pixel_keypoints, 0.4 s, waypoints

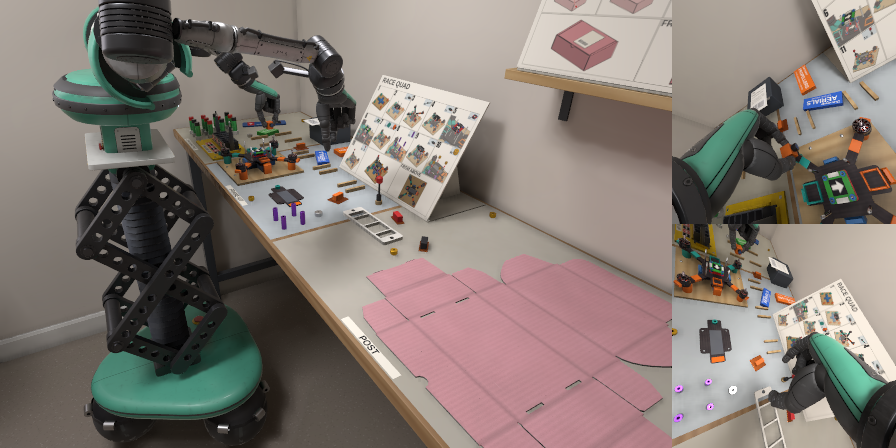R -12 -191 1017, 2 88 47, 22 -46 86, 32, tips 15 14 124, 15 79 126, 6 43 74, -10 40 66, -22 39 60. L -207 -316 1383, 1 88 48, -79 30 -54, 7, tips 15 -31 125, 16 -60 126, 6 -45 63, -10 -42 56, -22 -41 51. Base. Camera 494, -1 -88 -47

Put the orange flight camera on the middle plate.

R492294500491380497496368503t500500500i500500500m500500500r500500500l501500500 L424294432425357437431356433t501490497i502510497m500500500r500500500l501501501 B500500500
